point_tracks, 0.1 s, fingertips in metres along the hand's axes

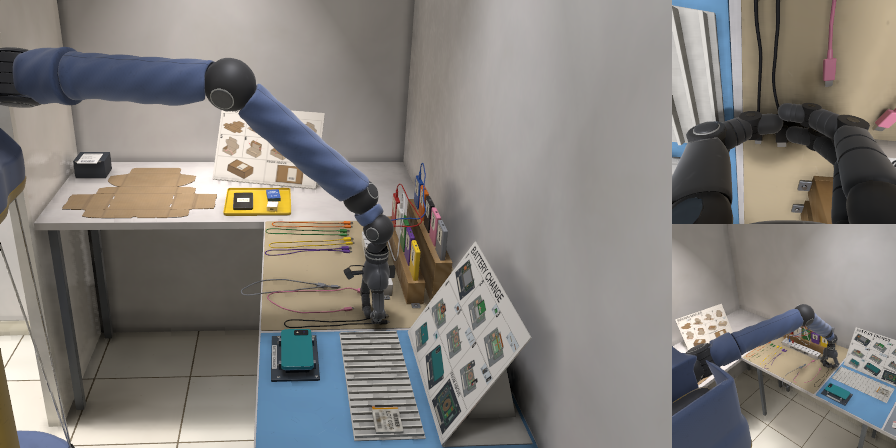R 101 249 1889, -2 90 44, -14 -44 89, 0, tips 0 -13 158, 15 2 159, -15 14 160. Base. Camera 1012, 3 -91 -42
0: (374.6, 277.1, 1.836)
1: (373.1, 317.7, 1.880)
2: (371.7, 313.5, 1.898)
3 thumb: (0.000, -0.013, 0.158)
4 index: (0.015, 0.002, 0.159)
5 middle: (-0.015, 0.014, 0.160)
base: (0.000, 0.000, 0.000)

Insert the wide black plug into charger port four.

0: (375.0, 277.1, 1.837)
1: (373.4, 317.6, 1.881)
2: (372.0, 313.5, 1.898)
3 thumb: (0.000, -0.009, 0.156)
4 index: (0.015, 0.000, 0.158)
5 middle: (-0.015, 0.008, 0.158)
